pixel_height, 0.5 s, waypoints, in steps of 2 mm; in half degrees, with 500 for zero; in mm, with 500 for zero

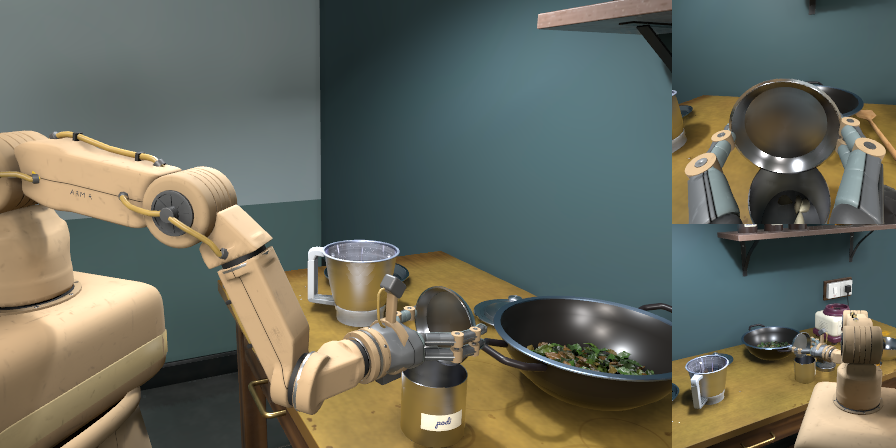R 142 295 654, 78 1 62, 62 0 -78, 88, tips 0 -53 122, 10 50 123, -10 49 123. Camera 1220, 0 24 97, 100 0 0

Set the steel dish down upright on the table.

R408310461464499550485t500511501i500493501m500492501
